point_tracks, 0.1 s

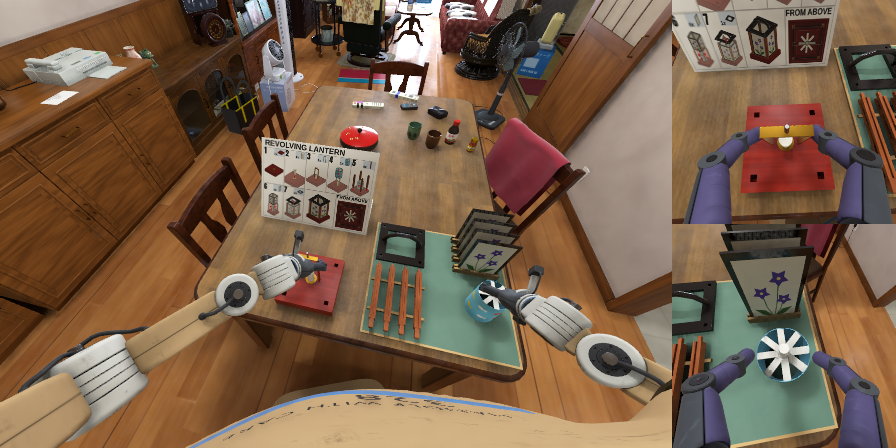R 431 176 664, 25 4 97, 92 30 -25, 67, tips 0 -42 146, 0 41 146. L -81 100 723, 16 0 99, 97 18 -16, 50, tips 0 36 145, 0 -30 146. Base. Head -9 51. Camera 1506, 0 -63 -78
0: (524.3, 304.0, 0.548)
1: (484.7, 285.6, 0.675)
2: (521.4, 298.1, 0.653)
3: (0.000, -0.042, 0.146)
4: (0.000, 0.041, 0.146)
10: (292.0, 265.9, 0.604)
11: (317.9, 261.3, 0.717)
12: (294.0, 256.3, 0.728)
13: (0.000, 0.036, 0.145)
14: (0.000, -0.030, 0.146)
base: (0.000, 0.000, 0.000)
head: (-0.158, 0.891)

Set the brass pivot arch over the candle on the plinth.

0: (524.3, 304.0, 0.548)
1: (484.6, 285.5, 0.675)
2: (521.6, 298.1, 0.653)
3: (0.000, -0.043, 0.146)
4: (0.000, 0.042, 0.146)
10: (291.4, 265.2, 0.607)
11: (314.9, 260.9, 0.721)
12: (296.3, 257.1, 0.730)
13: (0.000, 0.005, 0.135)
14: (0.000, 0.016, 0.124)
head: (-0.159, 0.892)
